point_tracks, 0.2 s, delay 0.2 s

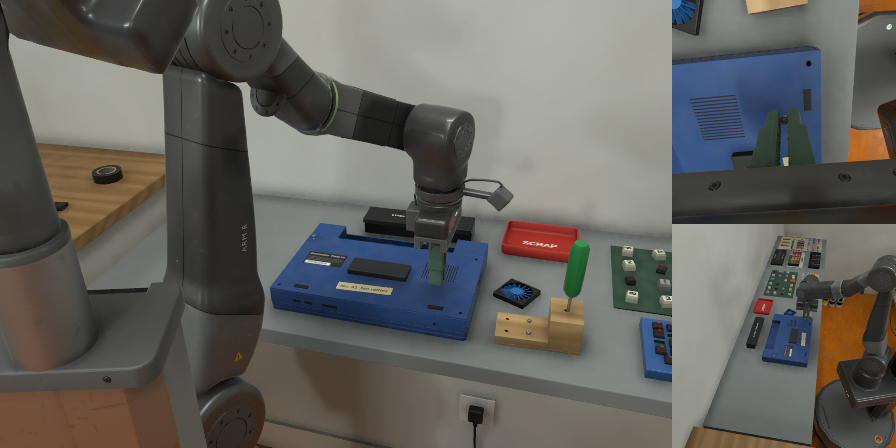R 153 77 965, 5 88 47, -35 46 -82, 6. Base. Camera 1438, -5 -88 -47
0: (438.4, 202.7, 0.908)
1: (438.0, 269.0, 0.976)
2: (434.3, 278.1, 0.954)
base: (0.000, 0.000, 0.000)

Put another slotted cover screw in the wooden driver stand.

0: (503.1, 216.5, 0.895)
1: (498.8, 282.6, 0.963)
2: (496.4, 292.2, 0.941)
